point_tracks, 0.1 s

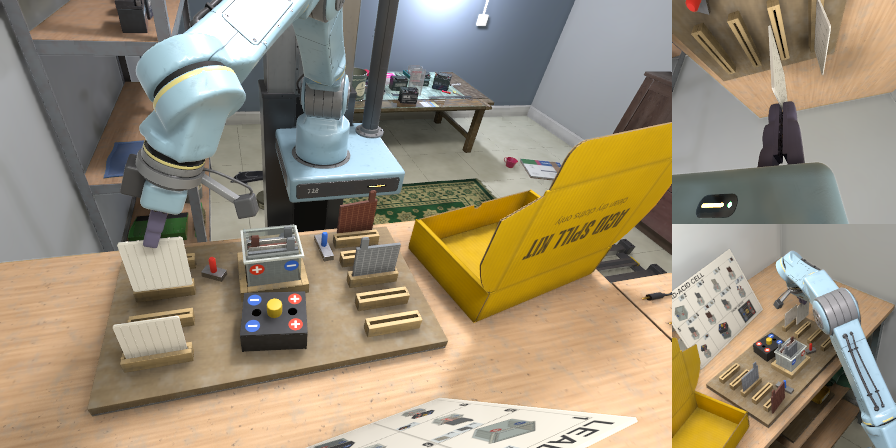R -224 13 468, -43 77 47, 25 60 -76, 2. Camera 513, 8 -77 -63
0: (175.0, 149.3, 0.412)
1: (152.8, 228.3, 0.477)
2: (150.8, 239.3, 0.460)

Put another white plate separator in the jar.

0: (207.3, 108.3, 0.407)
1: (180.6, 193.4, 0.472)
2: (179.8, 202.7, 0.457)
